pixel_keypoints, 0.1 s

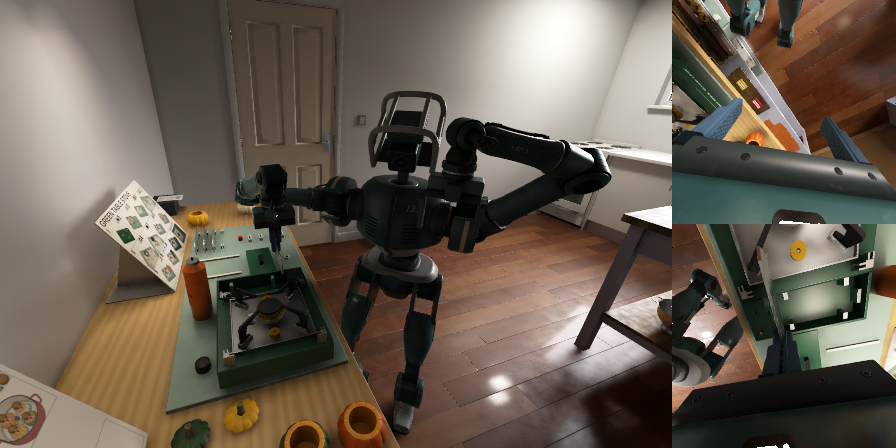R -174 65 874, -3 91 42, -94 12 -32, 2. L 256 8 696, -2 91 42, 91 19 -37, 110. Base. Camera 618, 2 -91 -42

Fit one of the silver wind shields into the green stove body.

R447478451451537451447538454 L619428500639512500581496500 B500500500
